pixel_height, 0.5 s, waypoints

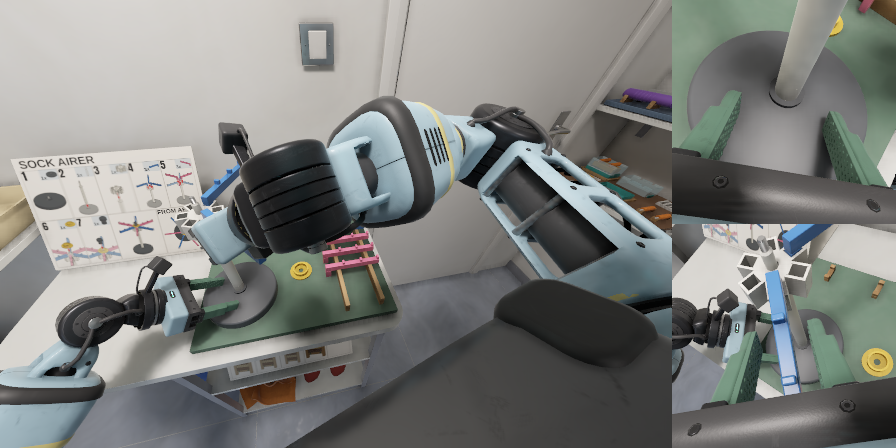R -162 236 240, -63 62 46, 61 4 79, 40. L -254 465 269, 60 58 55, 67 0 -74, 70. Base. Head -26 43. Camera 526, 0 68 73, 100 0 0

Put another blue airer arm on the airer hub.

R256203289500448499532 L224292060 B500500500
